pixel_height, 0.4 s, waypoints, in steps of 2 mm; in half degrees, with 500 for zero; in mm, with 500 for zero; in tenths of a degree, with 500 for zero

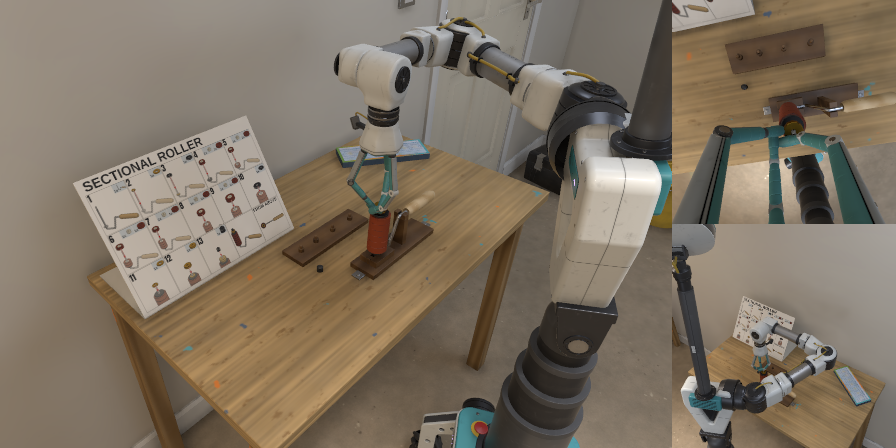R 92 614 886, 0 100 -1, 99 0 13, 11, tips 0 -5 194, -14 3 188, -8 -13 191. Base. Camera 1555, 0 59 80, 100 -1 0

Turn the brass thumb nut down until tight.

R376208470500500500516t500519495i493485496m529501492 B500499500
